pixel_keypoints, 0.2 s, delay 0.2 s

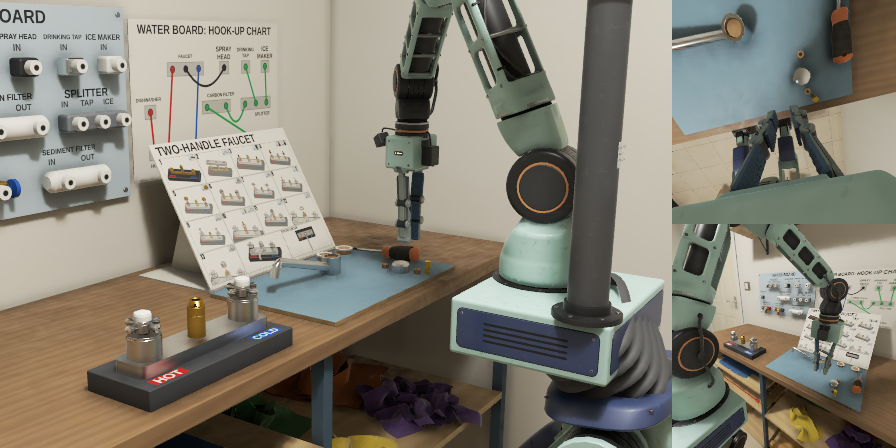R 140 12 1626, -1 98 20, 56 -16 81, 24. Base. Camera 467, 1 -98 -21

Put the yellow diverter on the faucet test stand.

R592426533585518533595513532 B500500500
